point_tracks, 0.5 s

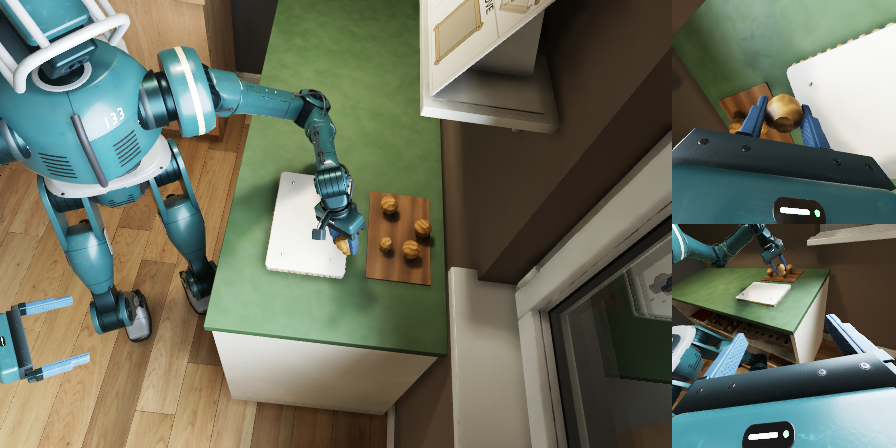R -474 190 916, 80 -17 58, 48 77 -43, 110. L 23 48 1218, 15 64 75, -74 -42 52, 44. Base. Camera 1165, 11 -51 -85
0: (-6.9, 349.7, 0.846)
1: (63.3, 298.6, 0.944)
2: (81.5, 360.5, 0.888)
10: (336.9, 209.7, 1.128)
11: (334.5, 237.1, 1.234)
12: (354.6, 249.0, 1.201)
base: (0.000, 0.000, 0.000)

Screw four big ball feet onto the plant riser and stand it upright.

10: (292.9, 207.6, 1.116)
11: (285.5, 230.9, 1.223)
12: (301.9, 243.4, 1.206)
